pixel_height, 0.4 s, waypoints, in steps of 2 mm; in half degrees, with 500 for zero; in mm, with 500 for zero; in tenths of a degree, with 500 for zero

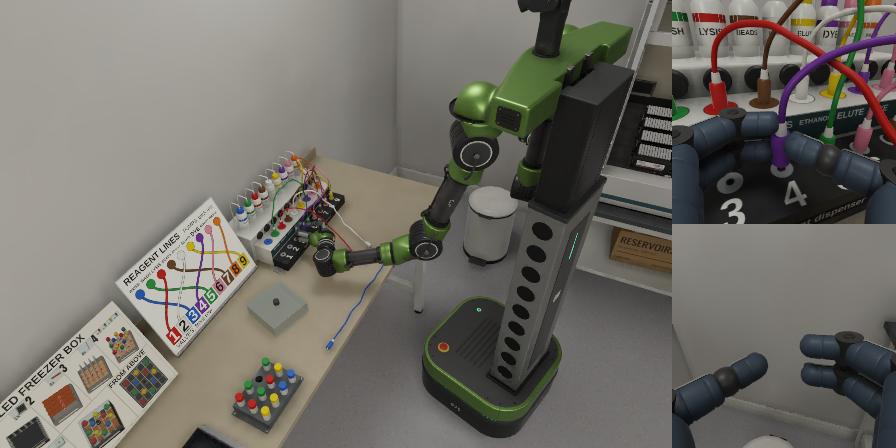R 738 1191 1934, 22 6 97, 97 -8 -21, 22, tips 0 -20 130, 12 19 131, -12 19 131. L -216 1242 1401, -65 3 76, 76 7 64, 3, tips 0 8 124, 12 -11 131, -12 -13 132. Base. Camera 2121, -5 67 74, 100 7 0

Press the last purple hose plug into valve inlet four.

R526120465500500500501t500500500i500500500m500500500 L301223439500500500497t500484489i500518488m500520486 B500500500
